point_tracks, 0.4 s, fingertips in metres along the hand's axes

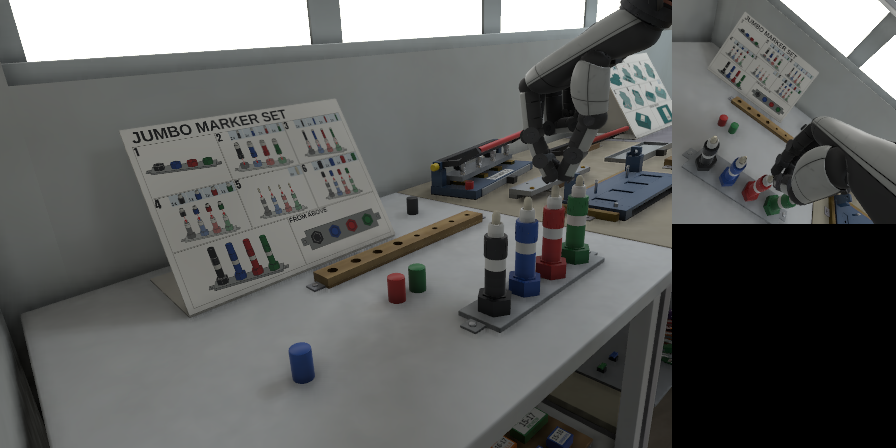R 301 -76 614, 10 94 32, -61 -19 76, 0, tips 22 59 176, 34 73 178, 9 73 177, -14 57 93, -30 56 83. Base. Camera 1167, -10 -94 -32
0: (564.5, 72.9, 0.576)
1: (566.4, 167.2, 0.606)
2: (551.7, 165.7, 0.622)
3 thumb: (0.022, 0.059, 0.176)
4 index: (0.034, 0.073, 0.178)
5 middle: (0.009, 0.073, 0.177)
6 ring: (-0.014, 0.057, 0.093)
7 little: (-0.030, 0.056, 0.083)
base: (0.000, 0.000, 0.000)

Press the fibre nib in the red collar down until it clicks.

0: (564.0, 88.0, 0.581)
1: (565.8, 180.7, 0.612)
2: (551.2, 178.8, 0.627)
3 thumb: (0.022, 0.062, 0.176)
4 index: (0.033, 0.071, 0.178)
5 middle: (0.008, 0.072, 0.177)
6 ring: (-0.014, 0.058, 0.085)
7 little: (-0.029, 0.057, 0.078)
